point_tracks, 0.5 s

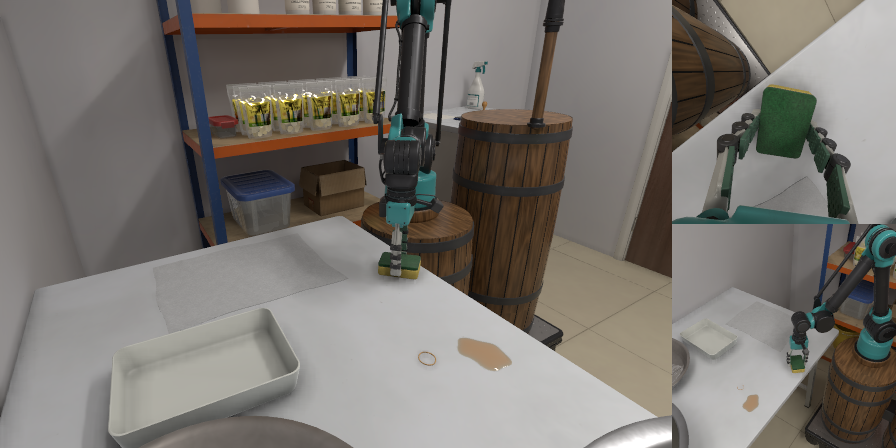R 153 89 958, 4 92 40, -33 38 -86, 65. Camera 498, -3 -92 -40
0: (399.5, 214.0, 0.911)
1: (401.3, 252.1, 0.995)
2: (394.6, 268.5, 0.921)

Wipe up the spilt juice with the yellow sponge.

0: (399.5, 213.6, 0.910)
1: (400.5, 253.8, 0.985)
2: (395.6, 265.8, 0.931)
